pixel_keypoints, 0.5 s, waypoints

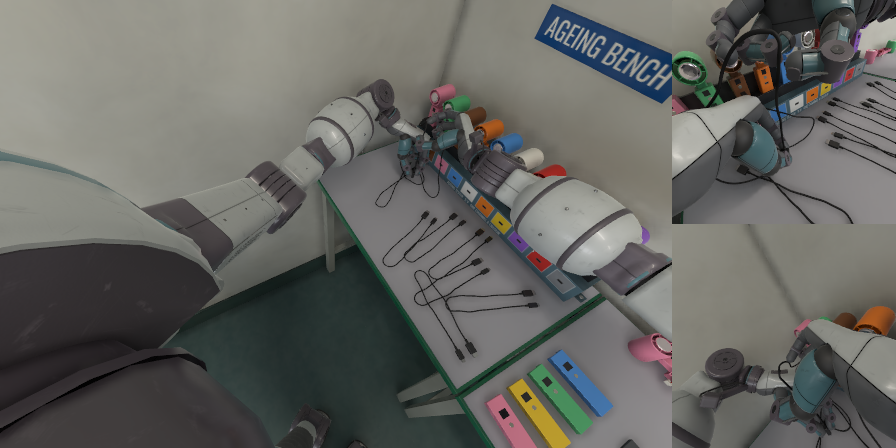R 240 -258 801, -74 -21 63, 52 -78 35, 32, tips 24 22 137, 24 95 139, 9 54 93. L 244 -170 925, 8 84 54, -99 13 -6, 0, tips 21 -48 152, 24 -71 154, 9 -55 80. Base. Camera 743, 0 -57 -82

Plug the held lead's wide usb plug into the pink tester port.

R637372476587373487600351482t500500500i500499500m500500500 L578362500t501486495i502514495m500499499 B500500500
